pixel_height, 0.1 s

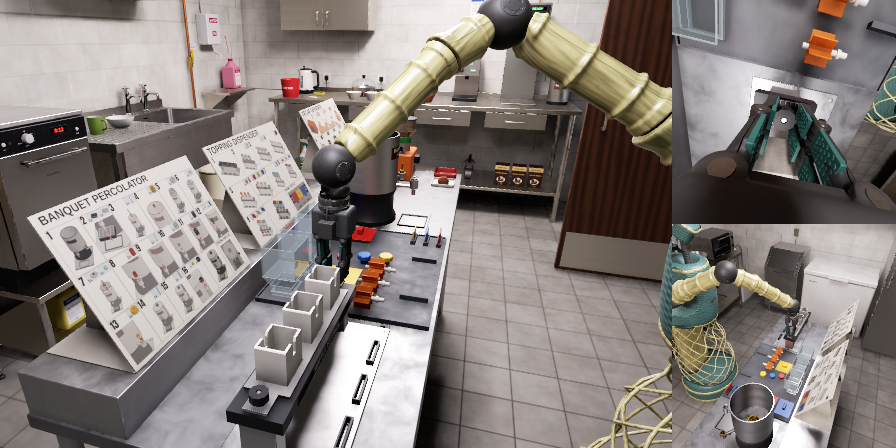R -3 466 874, 0 100 0, 93 0 -36, 25. Base. Camera 614, 0 38 93, 100 0 0

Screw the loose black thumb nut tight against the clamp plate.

R333269149500513500491 B500500500
